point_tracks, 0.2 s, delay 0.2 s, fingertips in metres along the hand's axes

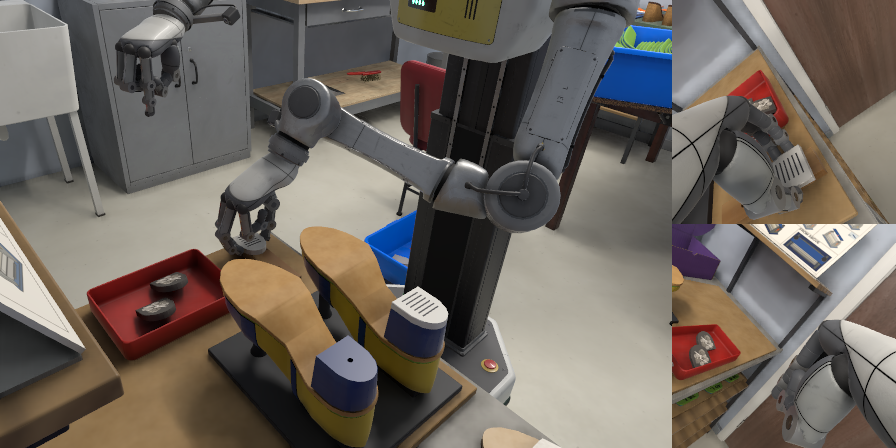R -298 -186 822, -16 94 29, -35 22 -91, 0, tips 22 47 87, 19 51 134, 7 47 80, -11 43 71. L -140 24 842, -6 83 55, 75 -33 58, 39, tips 14 -23 134, 26 -78 136, 7 -78 135, -11 -43 69. Base. Camera 1345, 5 -84 -54
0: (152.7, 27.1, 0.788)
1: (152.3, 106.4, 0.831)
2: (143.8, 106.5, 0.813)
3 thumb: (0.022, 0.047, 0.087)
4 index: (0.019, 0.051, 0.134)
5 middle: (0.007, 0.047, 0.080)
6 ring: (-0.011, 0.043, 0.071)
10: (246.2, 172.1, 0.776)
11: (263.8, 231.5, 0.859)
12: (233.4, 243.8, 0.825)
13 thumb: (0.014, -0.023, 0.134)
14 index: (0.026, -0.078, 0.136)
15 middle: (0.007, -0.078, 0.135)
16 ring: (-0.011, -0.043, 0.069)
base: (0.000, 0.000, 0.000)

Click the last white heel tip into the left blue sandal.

0: (152.7, 27.0, 0.788)
1: (152.4, 106.2, 0.831)
2: (143.8, 106.4, 0.813)
3 thumb: (0.022, 0.048, 0.087)
4 index: (0.019, 0.052, 0.134)
10: (244.5, 135.5, 0.745)
11: (258.8, 202.2, 0.823)
12: (235.5, 210.6, 0.798)
13 thumb: (0.019, -0.067, 0.117)
14 index: (0.023, -0.053, 0.128)
15 middle: (0.006, -0.056, 0.127)
16 ring: (-0.011, -0.043, 0.065)
